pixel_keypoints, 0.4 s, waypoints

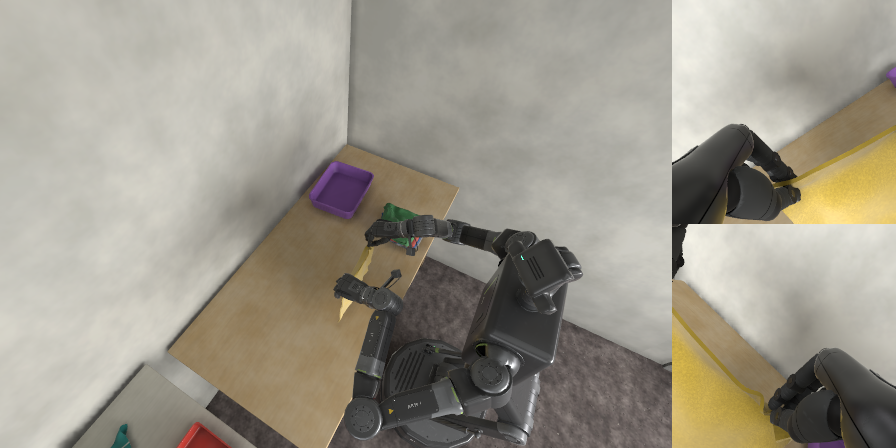R 133 73 1309, -33 49 80, -91 -41 -12, 0, tips 15 41 125, 23 52 126, 4 53 126, -13 47 122, -28 49 109. L 31 219 1199, -23 34 91, 79 61 -3, 0, tips 17 -39 125, 22 -50 126, 9 -51 127, -13 -47 122, -28 -49 109. Base. Camera 1383, 0 -60 -80

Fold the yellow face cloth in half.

R548504500t504533483i495479490m501488494r500501500l500500500 L518583501510596501506591501t502463482i496519491m497512493r500500500l500499500 B500500500
